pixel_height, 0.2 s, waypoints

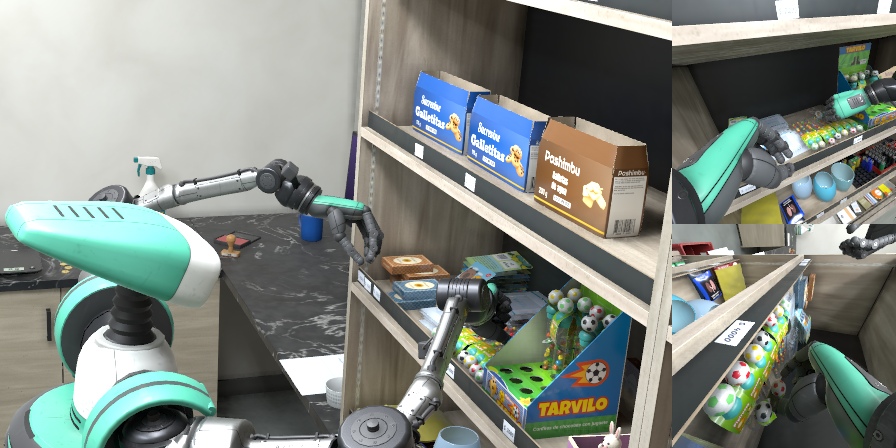R 325 696 1619, 75 61 24, -31 0 95, 18, tips 15 23 124, 15 70 125, 6 44 74, -10 40 66, -21 39 60. L 85 621 1790, 37 81 -46, -93 30 -22, 5, tips 15 -37 125, 21 -57 125, 4 -57 125, -13 -57 122, -28 -60 109. Base. Camera 745, 2 30 95, 100 -5 0

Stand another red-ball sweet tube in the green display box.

R509341046500500500499t500500500i500500500m500500500r500500500l500500500 L363255124500500500501t500500500i500500500m500500500r500500500l500500500 B500500500
